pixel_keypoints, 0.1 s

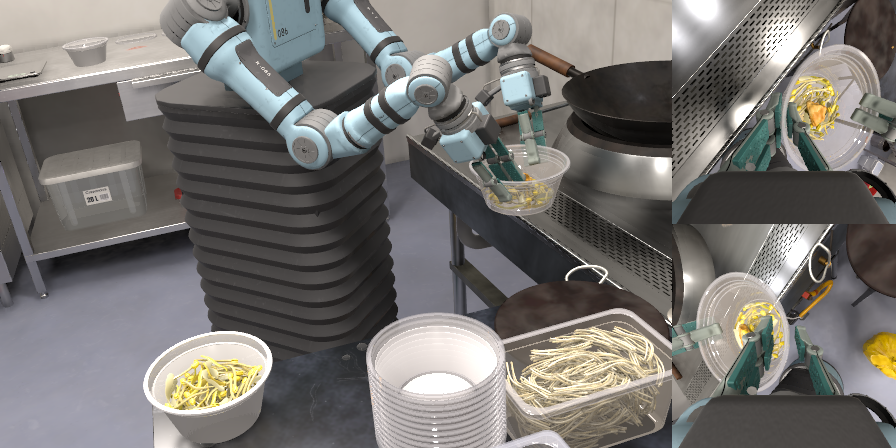R 279 -67 1184, 60 64 48, -41 76 -49, 28. L 359 -124 1298, 18 98 -3, -51 7 -86, 5. Camera 1409, -12 -89 -45

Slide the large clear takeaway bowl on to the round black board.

R632369504673428503665460503 L683300500694396502697397498
